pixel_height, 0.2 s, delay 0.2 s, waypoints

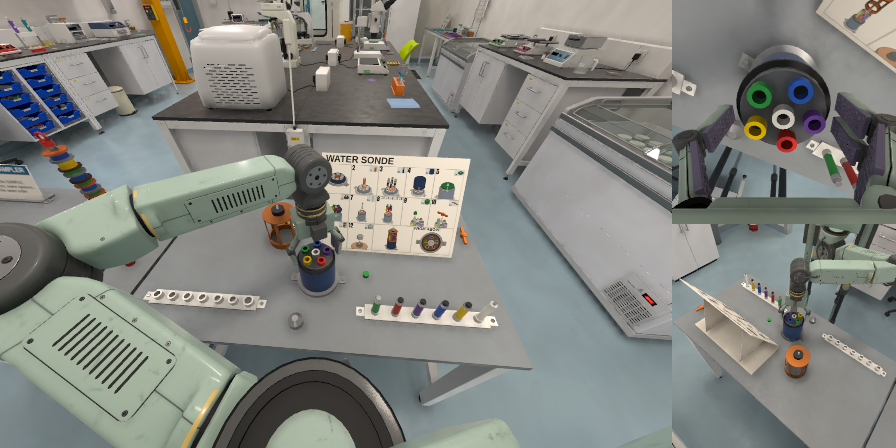R -51 460 352, 0 100 -1, 91 0 42, 100. Base. Camera 581, 0 71 71, 100 0 0

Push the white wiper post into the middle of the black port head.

R322245162501499500500 B500499500
